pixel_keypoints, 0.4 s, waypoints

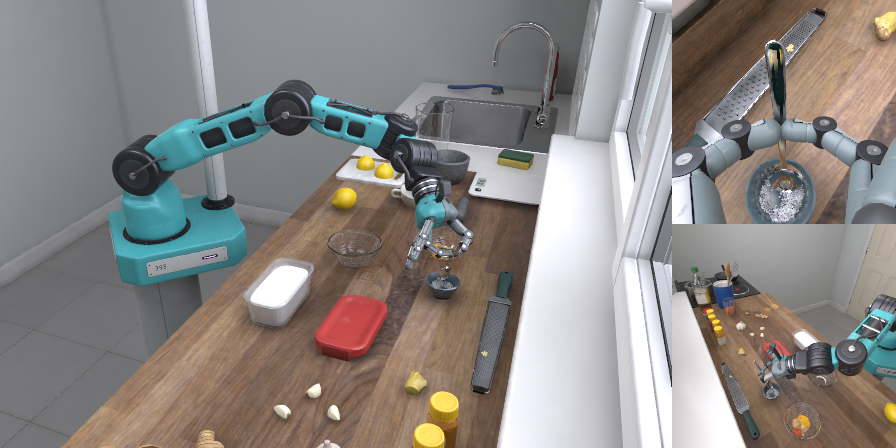R 217 61 1064, 26 87 -42, -95 16 -26, 0, tips 0 -9 107, 19 83 111, 0 5 109, -19 81 112. Camera 674, -1 -88 -47

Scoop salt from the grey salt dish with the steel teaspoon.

R593468502619549501610552501t500501499i500500500m500496497r500500500
